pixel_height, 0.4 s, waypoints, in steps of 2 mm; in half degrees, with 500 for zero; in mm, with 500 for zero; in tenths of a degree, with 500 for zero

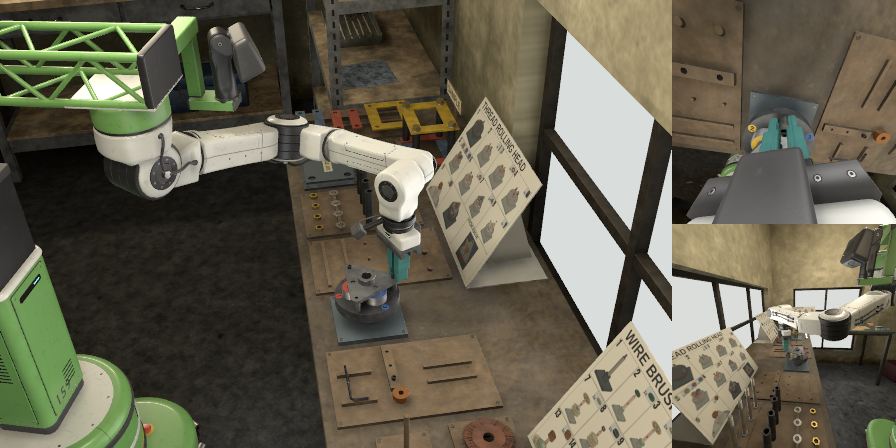R 79 1042 1275, -1 100 0, 48 1 -88, 13. Base. Camera 1962, -3 58 81, 100 5 0

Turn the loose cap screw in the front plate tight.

R386273460499501499499 B500500499
